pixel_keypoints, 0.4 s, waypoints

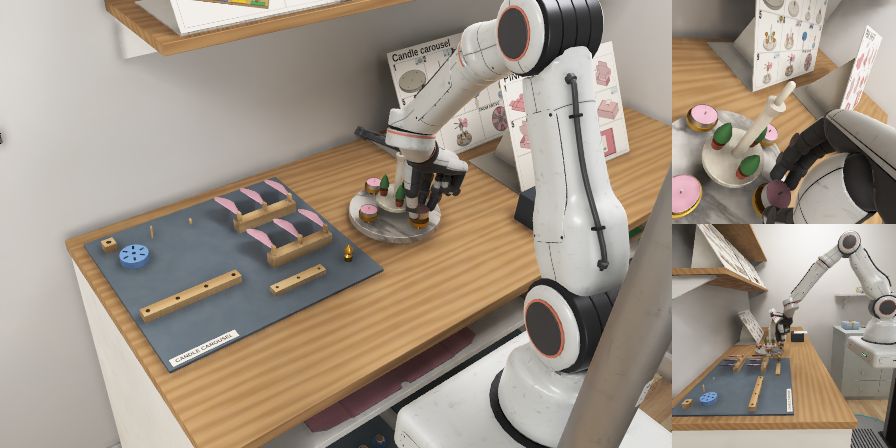R 185 -38 1429, -4 79 61, 57 -49 66, 30, tips 21 40 177, 34 92 178, 9 92 177, -14 61 79, -31 60 72. Base. Camera 898, 4 -80 -60

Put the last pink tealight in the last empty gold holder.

R590403502580478506588467499t501511498i499495499m500497500r500500500l501500501 B501500500
